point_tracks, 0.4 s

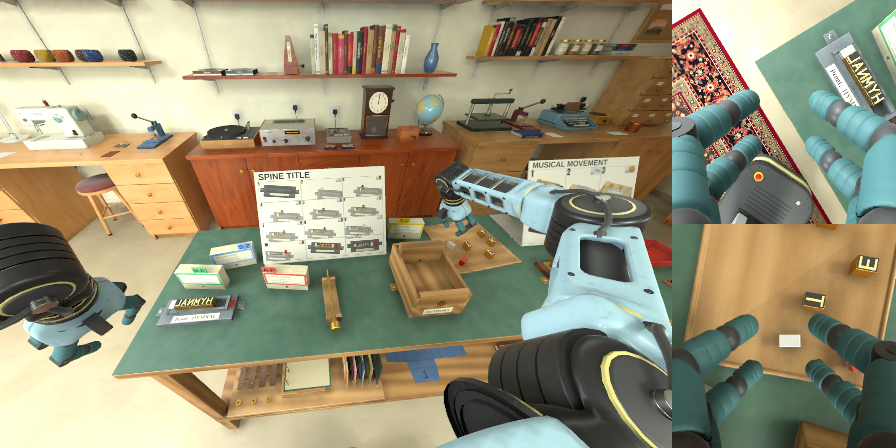R 405 6 752, 43 58 69, 39 57 -72, 32, tips 19 -24 131, 19 24 131, -19 24 131, -19 -24 131. L -383 165 366, -42 55 72, 45 -56 70, 32, tips 19 24 131, 19 -24 131, -19 -24 131, -19 24 131. Base. Head -30 39. Camera 579, 0 -78 -63
0: (453.4, 201.5, 0.669)
1: (449.8, 220.3, 0.771)
2: (461.9, 229.3, 0.733)
3: (0.019, -0.024, 0.131)
4: (0.019, 0.024, 0.131)
5: (-0.019, 0.024, 0.131)
6: (-0.019, -0.024, 0.131)
10: (69.7, 301.7, 0.280)
11: (118.8, 310.7, 0.384)
12: (81.2, 338.7, 0.348)
13: (0.019, 0.024, 0.131)
14: (0.019, -0.024, 0.131)
15: (-0.019, -0.024, 0.131)
16: (-0.019, 0.024, 0.131)
base: (0.000, 0.000, 0.000)
head: (-0.527, 0.676)

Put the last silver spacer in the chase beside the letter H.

0: (456.5, 210.0, 0.689)
1: (452.5, 226.8, 0.791)
2: (464.5, 236.0, 0.754)
3: (0.019, -0.025, 0.131)
4: (0.019, 0.024, 0.130)
10: (69.4, 301.9, 0.280)
11: (118.5, 311.0, 0.384)
12: (81.3, 338.7, 0.348)
